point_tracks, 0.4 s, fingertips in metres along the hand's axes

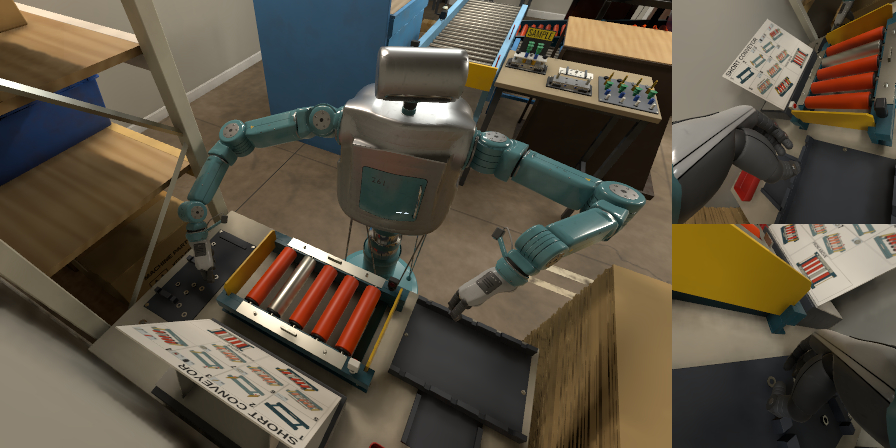R -407 167 1065, -1 66 75, 20 74 -65, 12, tips 17 28 106, 17 66 108, 6 43 74. L 296 197 751, -2 65 76, 89 -33 31, 20, tips 15 -29 125, 21 -64 125, 4 -64 125. Base. Camera 941, 1 -65 -76
0: (201.7, 251.7, 0.975)
1: (212.7, 269.2, 1.075)
2: (212.3, 277.2, 1.055)
3 thumb: (0.017, 0.028, 0.106)
4 index: (0.017, 0.066, 0.108)
5 middle: (0.006, 0.043, 0.074)
10: (480.0, 280.7, 0.660)
11: (467.9, 303.6, 0.757)
12: (454.8, 310.6, 0.744)
13 thumb: (0.015, -0.029, 0.125)
14 index: (0.021, -0.064, 0.125)
15 middle: (0.004, -0.064, 0.125)
base: (0.000, 0.000, 0.000)

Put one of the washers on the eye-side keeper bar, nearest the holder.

0: (203.3, 254.6, 0.985)
1: (214.1, 271.7, 1.086)
2: (213.7, 279.6, 1.065)
3 thumb: (0.017, 0.028, 0.107)
5 middle: (0.006, 0.043, 0.075)
10: (480.0, 280.6, 0.660)
11: (467.9, 303.5, 0.757)
12: (454.8, 310.6, 0.744)
13 thumb: (0.015, -0.029, 0.124)
